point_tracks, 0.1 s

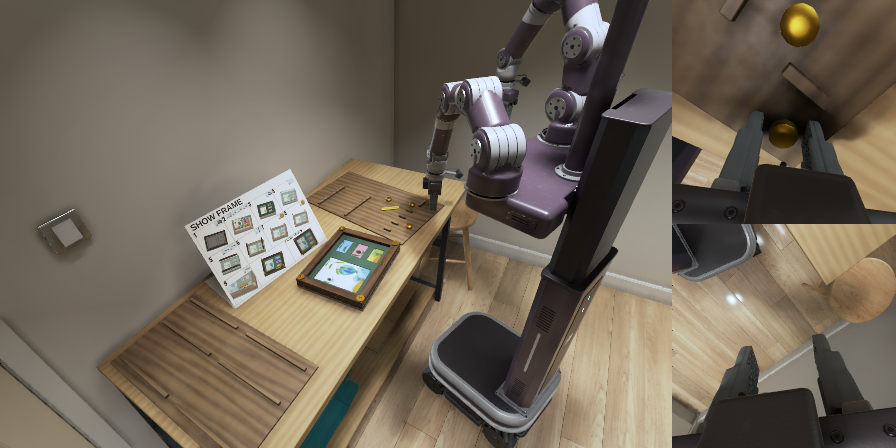R 596 -375 1329, 8 79 60, -48 -50 72, 50. L 395 -82 1462, 9 79 60, 21 -61 76, 37. Base. Camera 870, -9 -80 -60
0: (502.7, 88.4, 1.257)
1: (504.1, 124.3, 1.303)
2: (488.7, 118.7, 1.354)
10: (434.4, 177.1, 1.390)
11: (432.2, 198.9, 1.484)
12: (432.1, 206.8, 1.441)
base: (0.000, 0.000, 0.000)

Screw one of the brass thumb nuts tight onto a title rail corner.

0: (502.5, 88.4, 1.257)
1: (504.0, 124.3, 1.304)
2: (488.6, 118.7, 1.354)
10: (434.4, 177.1, 1.390)
11: (432.2, 200.3, 1.476)
12: (432.1, 205.3, 1.449)
